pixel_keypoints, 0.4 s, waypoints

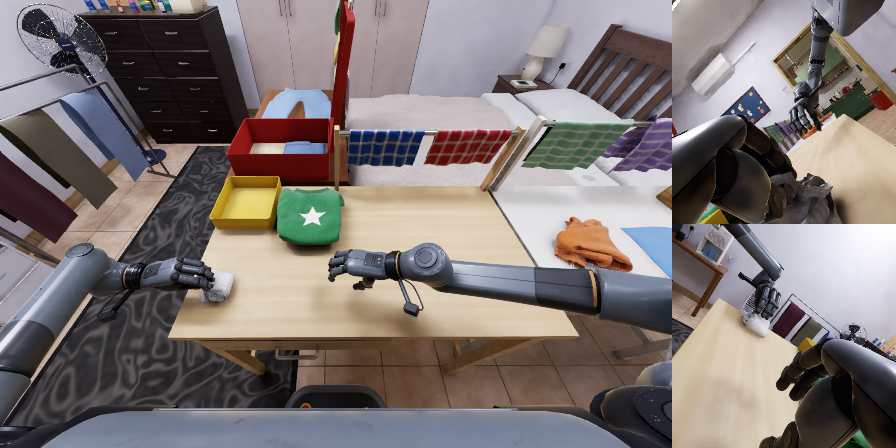R 25 146 593, -35 52 78, -88 -46 -9, 49, tips 16 14 123, 27 80 125, 6 80 125, -16 80 121. L -346 160 607, 70 38 61, -70 53 48, 1, tips 16 -44 121, 25 -61 125, 6 -61 126, -13 -53 121. Base. Head 0 50. Camera 1399, 0 -64 -77

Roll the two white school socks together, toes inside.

R530556500521592500496573499t500501500i500500500m500500500r500500500 L320564486366590497370588506t501506502i500503499m500503498r499493500 B500500500
